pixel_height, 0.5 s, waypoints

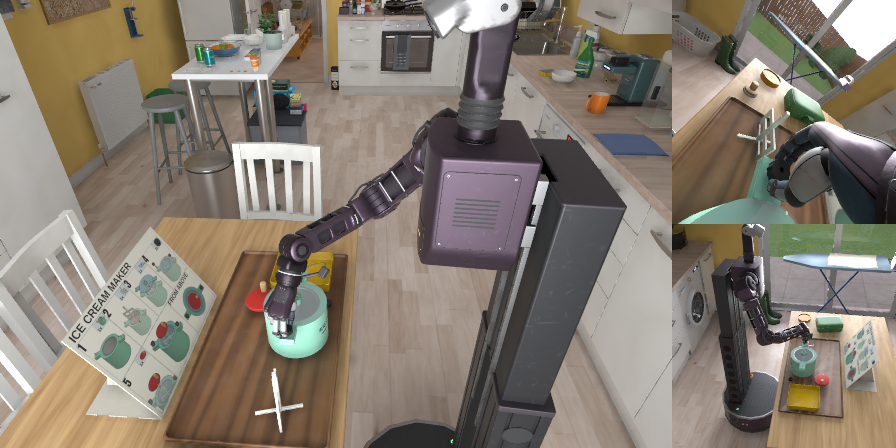R -136 802 735, -1 100 1, -37 1 -93, 20, tips 13 23 104, 20 56 105, 5 55 105, -8 34 49, -18 34 44. Base. Camera 956, -1 56 83, 100 2 0

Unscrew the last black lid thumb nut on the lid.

R286328154499377499485t501513496i499494499m500492497r500502498l500500499 B500500500
